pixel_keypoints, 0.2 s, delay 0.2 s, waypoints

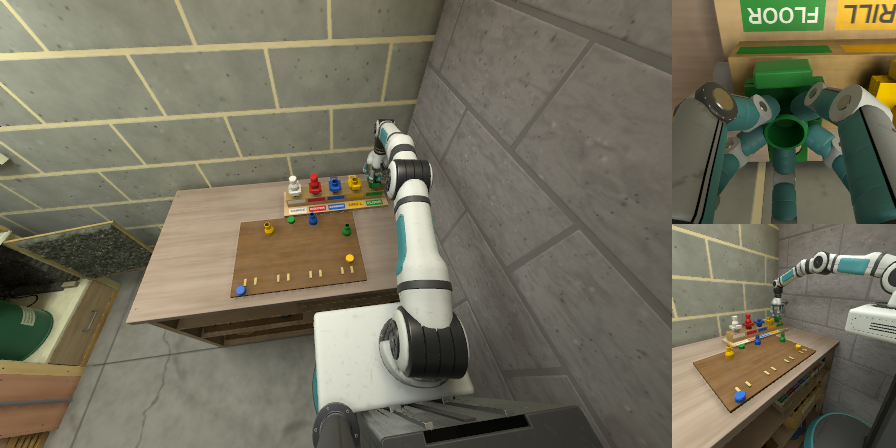R 187 -223 1076, -1 58 81, -68 -60 41, 25, tips 0 -19 145, 20 -5 146, 13 17 145, -12 17 146, -18 -6 146. Base. Head -7 54. Camera 877, 0 -58 -81

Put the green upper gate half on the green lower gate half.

R541405516539437517535432511t500524484i465510473m479472475r521471474l534511474 B500501500 E498499
